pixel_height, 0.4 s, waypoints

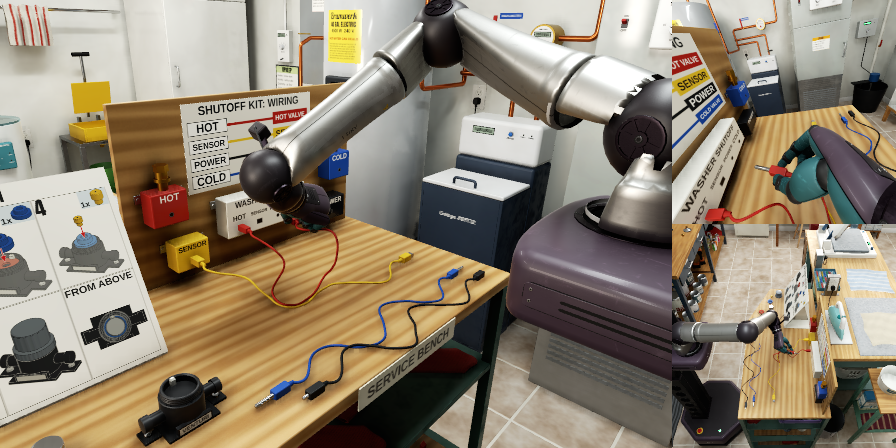R -72 330 855, -35 71 62, 87 0 49, 2, tips 14 35 124, 16 58 126, 7 45 63, -10 42 56, -22 42 51. Base. Camera 467, 1 37 93, 100 -2 0

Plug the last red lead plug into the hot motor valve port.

R242220159500467500498t502507498i501491497m500499501r500500500l501499501 B500500500
